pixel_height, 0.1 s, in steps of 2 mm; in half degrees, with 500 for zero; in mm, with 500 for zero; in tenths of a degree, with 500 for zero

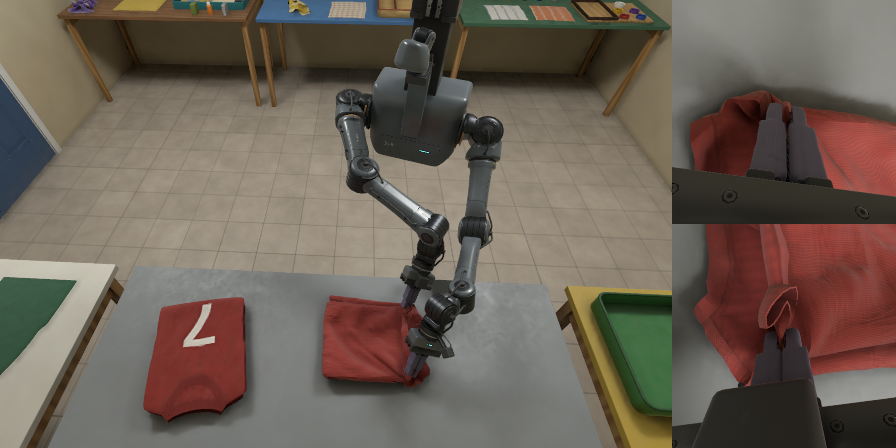R 226 1101 585, -33 74 -58, -93 -37 5, 5. L 214 1100 373, -34 77 -53, -93 -38 5, 6. Base. Camera 1937, 0 76 65, 100 0 0

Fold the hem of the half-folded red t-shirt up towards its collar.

R407304417500500494499 L412370417501500493498 B500500500
